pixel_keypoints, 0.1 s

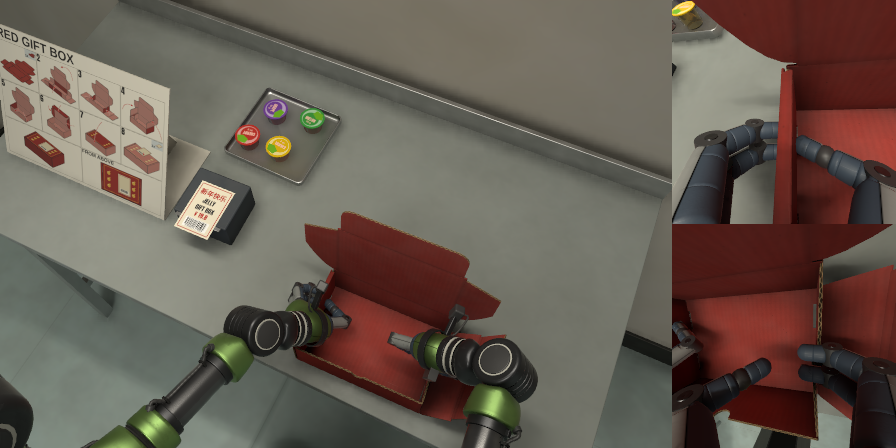R 149 232 1092, -13 22 97, 91 41 3, 25, tips 0 -21 129, 12 21 131, -12 21 131. L -28 141 1190, 19 -28 94, 88 47 -4, 5, tips 0 18 126, 12 -5 131, -12 -2 130. Base. Camera 1147, -2 -45 -89

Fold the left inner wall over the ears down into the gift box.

R601685470564674475605701472t500488500i500521499m500522499 L474655509489612507480606506t500497499i500507495m500504497 B500500500
